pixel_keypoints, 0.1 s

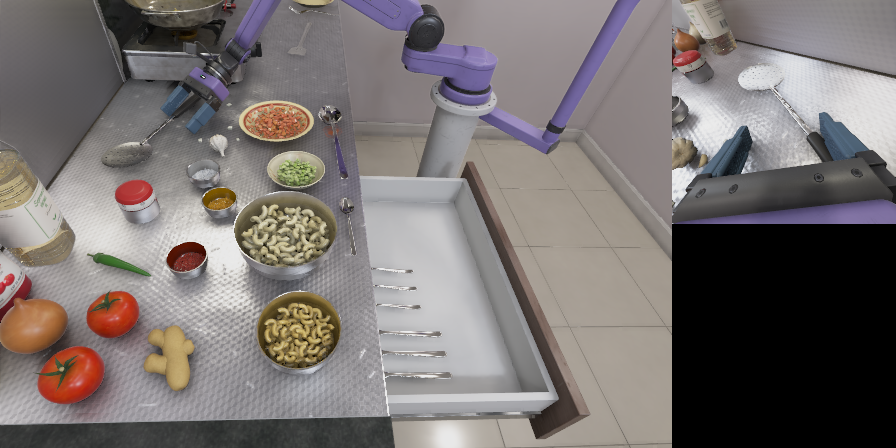R -372 -253 886, -61 79 -11, -75 -52 42, 94. Camera 669, 6 -68 -73

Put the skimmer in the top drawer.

R386287499369358500340329499
